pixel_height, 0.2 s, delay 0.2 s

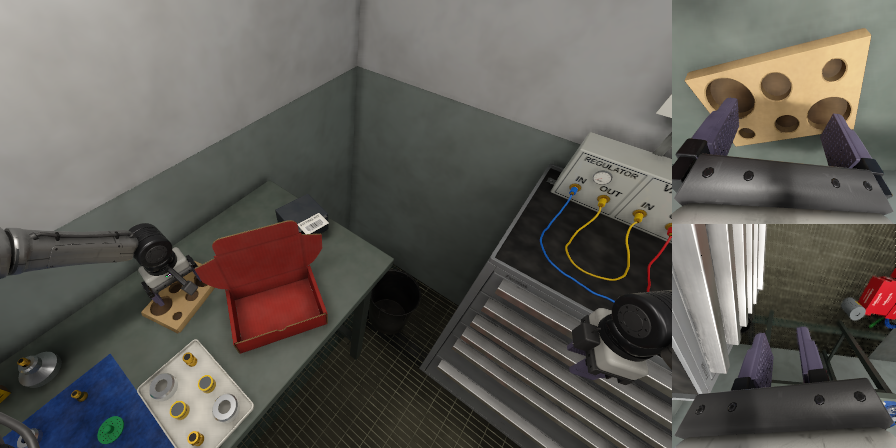R 438 584 185, 0 100 0, -35 0 -94, 30. L -404 721 412, 0 100 0, -73 0 -68, 94. Base. Camera 768, 0 76 65, 100 0 0

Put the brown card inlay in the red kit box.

R583359183 L181289022500500500500
